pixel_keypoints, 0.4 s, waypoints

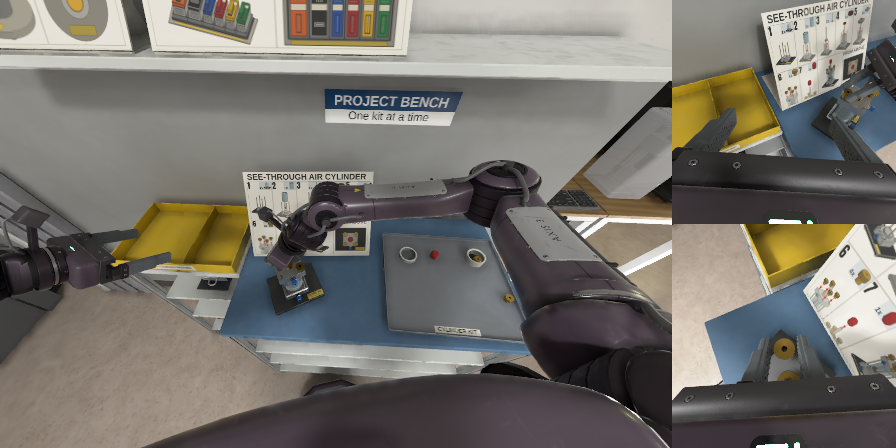R -171 87 617, -54 36 76, 38 -70 60, 30. L -404 46 477, 42 -16 89, 86 39 -33, 110. Base. Camera 703, 0 -65 -76

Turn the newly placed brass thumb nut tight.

R434510495432557502442535502 L227558500
